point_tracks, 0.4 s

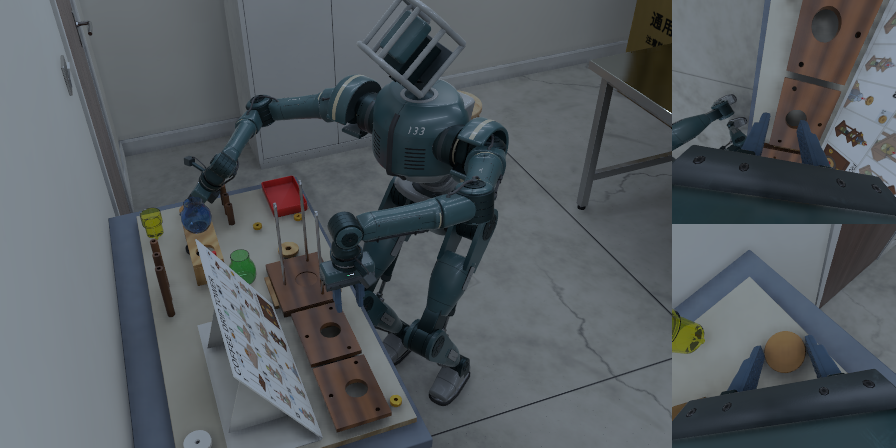R -442 -51 2079, -60 55 59, 21 -60 77, 58. L 29 177 1550, 5 79 61, -95 24 -22, 39. Base. Camera 1252, -5 -79 -61
0: (207.1, 182.8, 2.008)
1: (182.7, 213.7, 2.049)
2: (192.4, 198.6, 2.109)
10: (345.9, 261.8, 1.476)
11: (335.7, 305.7, 1.543)
12: (360.4, 298.8, 1.557)
base: (0.000, 0.000, 0.000)

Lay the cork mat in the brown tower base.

0: (206.7, 180.9, 2.004)
1: (182.6, 211.2, 2.047)
2: (191.7, 197.3, 2.102)
10: (345.8, 261.8, 1.476)
11: (335.6, 305.7, 1.543)
12: (360.4, 298.8, 1.557)
